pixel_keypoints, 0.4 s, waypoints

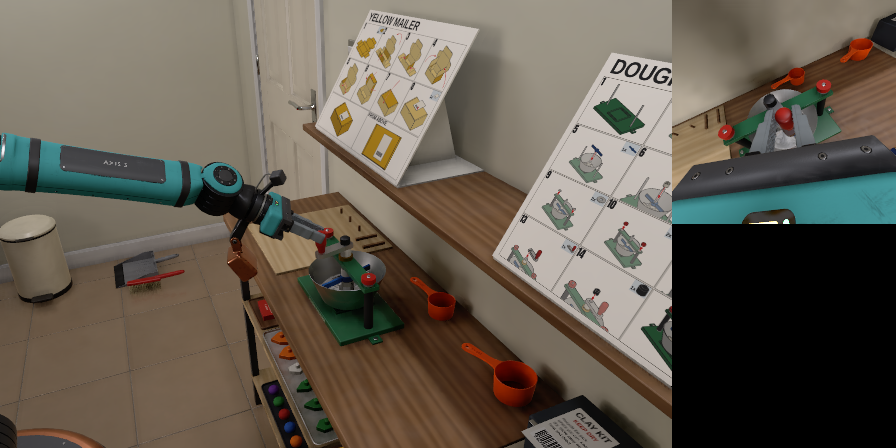R -38 20 1125, 87 40 30, 11 44 -89, 23. Base. Camera 722, -2 -89 -45

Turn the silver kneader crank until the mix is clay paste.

R452452569499480564501490571 B500500500
